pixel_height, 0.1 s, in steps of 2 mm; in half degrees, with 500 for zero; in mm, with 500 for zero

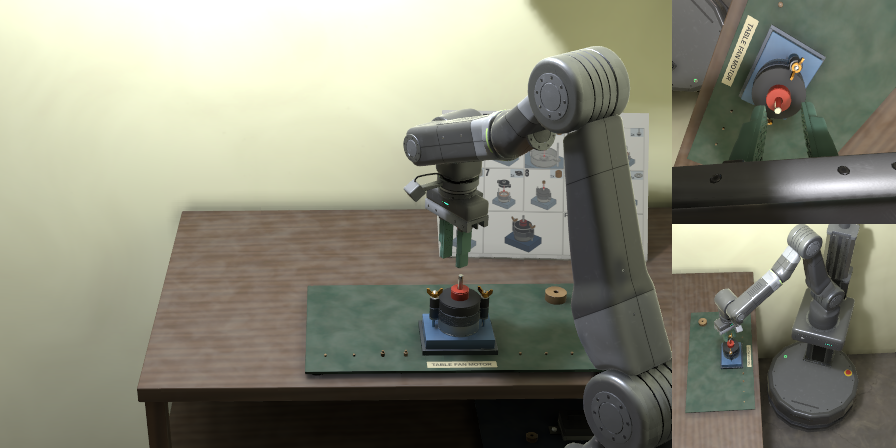R 198 929 1676, 0 100 0, -56 0 83, 31. Camera 1965, 0 46 89, 100 0 0

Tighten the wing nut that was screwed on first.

R464249523500448500500
